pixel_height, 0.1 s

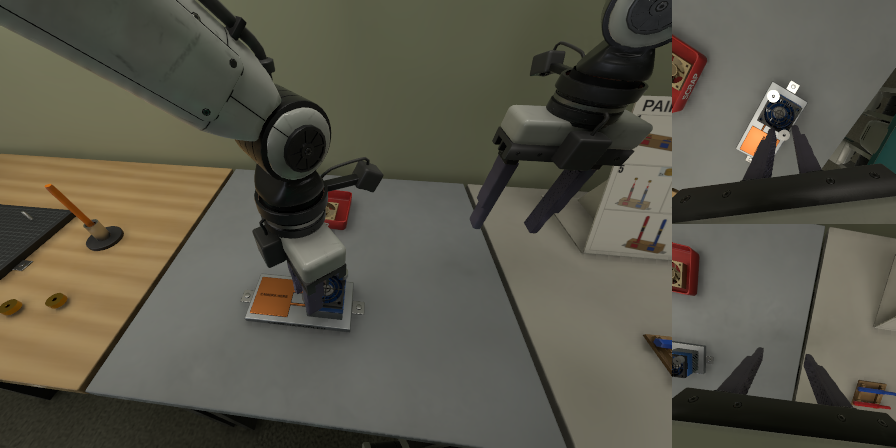R 265 281 279, 0 100 0, 99 0 -11, 74. L -43 353 191, 0 100 0, 53 0 -85, 29. Base. Head -4 46. Camera 428, 0 72 70, 100 0 0

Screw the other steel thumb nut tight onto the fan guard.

R504220147 L307294076500500500471 B500500500
